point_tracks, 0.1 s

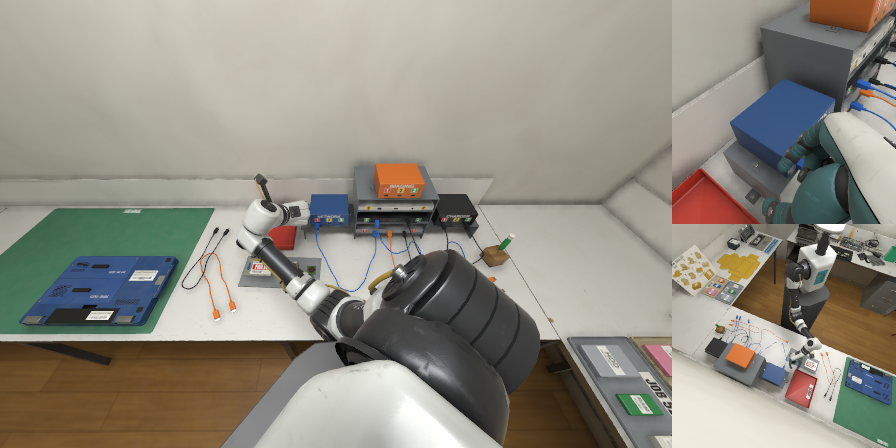R -144 -42 785, -26 9 96, 93 -24 27, 16, tips 15 25 125, 15 68 125, 7 44 74, -10 40 66, -22 39 59. Base. Head -50 48. Camera 748, 0 -67 -75
0: (297.3, 205.5, 0.669)
1: (288.8, 212.2, 0.780)
2: (299.0, 209.9, 0.790)
3: (0.015, 0.025, 0.125)
4: (0.015, 0.068, 0.125)
5: (0.007, 0.044, 0.074)
6: (-0.010, 0.040, 0.066)
7: (-0.022, 0.039, 0.059)
base: (0.000, 0.000, 0.000)
head: (-0.871, 0.838)

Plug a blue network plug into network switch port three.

0: (298.3, 206.0, 0.673)
1: (289.9, 213.5, 0.783)
2: (299.9, 211.0, 0.793)
4: (0.015, 0.069, 0.125)
5: (0.006, 0.044, 0.074)
7: (-0.021, 0.039, 0.059)
head: (-0.868, 0.839)
